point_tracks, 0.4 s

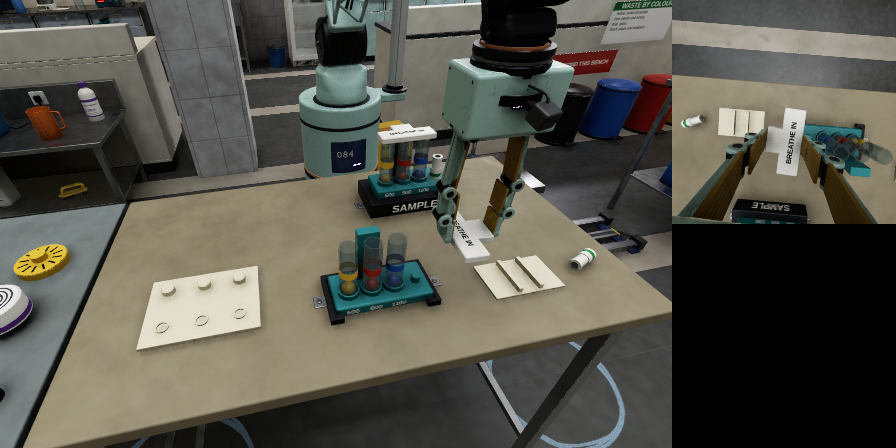R 215 -2 567, 4 79 61, -99 12 -10, 65. Base. Camera 1369, -2 -79 -61
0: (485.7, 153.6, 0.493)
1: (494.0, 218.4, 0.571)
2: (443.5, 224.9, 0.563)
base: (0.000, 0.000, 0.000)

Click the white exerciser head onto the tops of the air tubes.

0: (466.2, 139.9, 0.480)
1: (469.8, 204.4, 0.567)
2: (431.4, 218.4, 0.541)
